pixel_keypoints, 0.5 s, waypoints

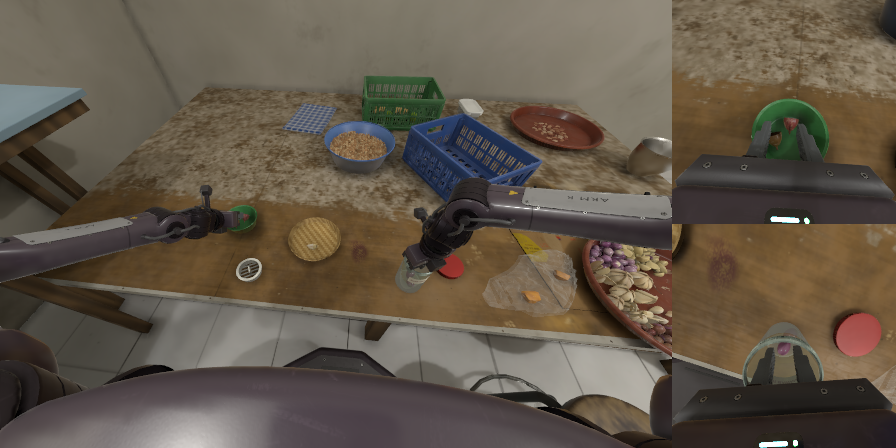R 225 120 634, -3 53 85, 94 -27 20, 26. L -358 -30 788, 4 -14 99, 100 5 -3, 36. Base. Head 5 52. Camera 667, 0 -61 -79

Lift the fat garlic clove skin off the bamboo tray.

R612507356580544383595536387 L380465382412475399395467404 B500500500
